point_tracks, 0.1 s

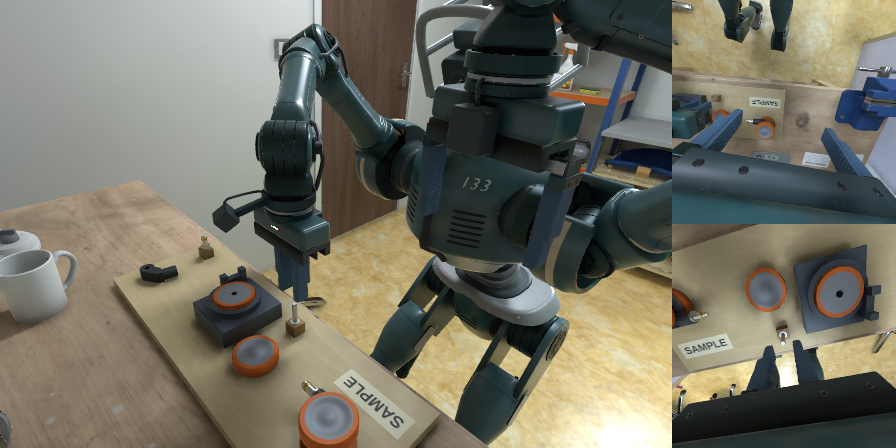R -63 91 572, -2 88 47, -68 -35 65, 25. L 134 1 374, -2 88 47, 58 39 -72, 110. Base. Camera 449, 2 -89 -47
0: (288.7, 211.7, 0.516)
1: (301.6, 292.9, 0.558)
2: (282.7, 278.6, 0.587)
10: (503.4, 92.4, 0.318)
11: (541.0, 254.2, 0.327)
12: (425.2, 199.9, 0.421)
base: (0.000, 0.000, 0.000)

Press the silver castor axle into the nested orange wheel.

0: (289.8, 218.1, 0.521)
1: (302.5, 298.2, 0.562)
2: (283.6, 283.8, 0.591)
10: (503.5, 92.5, 0.318)
11: (541.0, 254.2, 0.327)
12: (425.3, 199.9, 0.420)
